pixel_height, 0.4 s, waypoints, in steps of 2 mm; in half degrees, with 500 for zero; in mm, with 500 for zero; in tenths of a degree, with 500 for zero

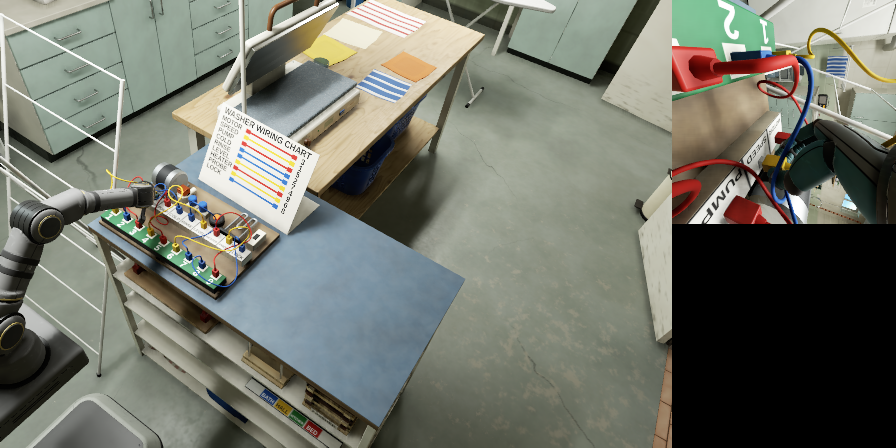R -473 1180 1159, 36 74 57, -84 -1 54, 15, tips 13 27 103, 18 54 105, 4 55 104. Base. Camera 2156, 9 73 68, 99 -12 0

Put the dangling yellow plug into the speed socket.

R153193488500500500501t500499501i500498500m500498500 B500500500
